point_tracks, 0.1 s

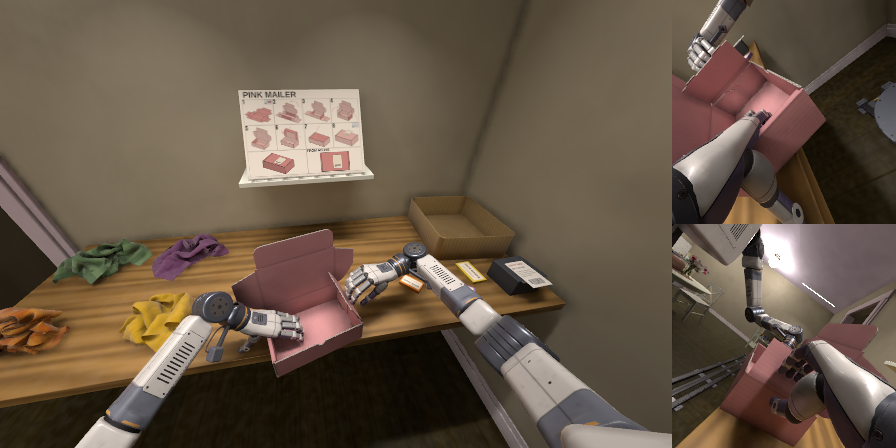R 65 223 653, -60 78 17, -67 -38 -63, 35, tips 15 21 124, 21 71 125, 4 73 125, -12 73 122, -28 75 109. L -181 350 642, 2 82 57, -98 13 -15, 96, tips 15 37 106, 21 -130 107, 4 -130 108, -12 -131 104, -31 -125 84. Base. Camera 1461, 0 -84 -55
0: (383.6, 268.6, 0.633)
1: (363.1, 300.9, 0.671)
2: (351.5, 297.8, 0.635)
3: (0.015, 0.021, 0.124)
4: (0.021, 0.071, 0.125)
5: (0.004, 0.073, 0.125)
6: (-0.012, 0.073, 0.122)
7: (-0.028, 0.075, 0.109)
10: (263.4, 321.2, 0.574)
11: (250.8, 349.5, 0.633)
12: (292.2, 340.9, 0.651)
13: (0.015, 0.037, 0.106)
14: (0.021, -0.130, 0.107)
15: (0.004, -0.130, 0.108)
16: (-0.012, -0.131, 0.104)
17: (-0.031, -0.125, 0.084)
base: (0.000, 0.000, 0.000)

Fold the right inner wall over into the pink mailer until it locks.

0: (373.0, 271.2, 0.640)
1: (355.7, 302.8, 0.684)
2: (342.6, 300.7, 0.649)
4: (0.021, 0.073, 0.125)
5: (0.004, 0.074, 0.125)
10: (267.2, 324.9, 0.585)
11: (250.8, 352.9, 0.639)
12: (292.1, 346.3, 0.661)
14: (0.022, -0.130, 0.107)
15: (0.005, -0.120, 0.116)
17: (-0.030, -0.125, 0.083)
